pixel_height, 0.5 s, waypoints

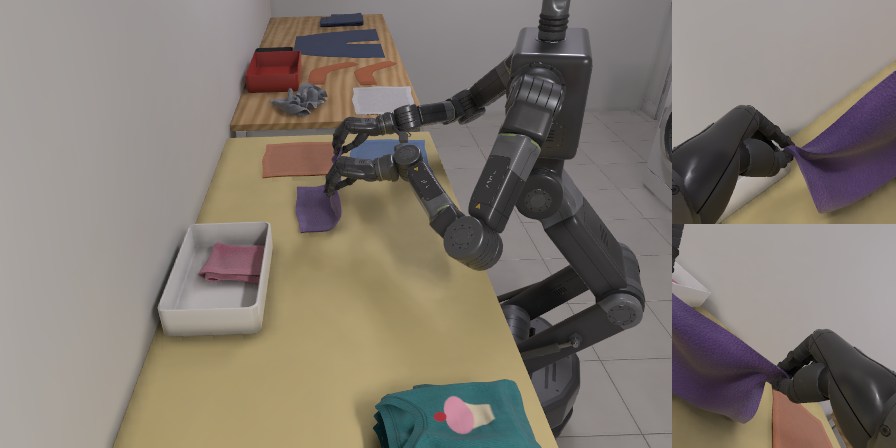R -12 688 1509, -65 76 0, -75 -64 -14, 0, tips 16 39 125, 22 52 126, 6 49 126, -12 47 121, -28 49 110. L -32 696 1286, -61 79 9, 78 62 -11, 0, tips 16 -46 123, 23 -56 127, 4 -40 121, -13 -47 122, -27 -49 109. Base. Camera 823, -1 53 85, 100 3 0

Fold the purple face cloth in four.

R359166075500500503500t505540478i497476489m499488493r500500500l500500500 L353204072500500500500t505467481i496529487m500502499r500500500l499499500 B500500500
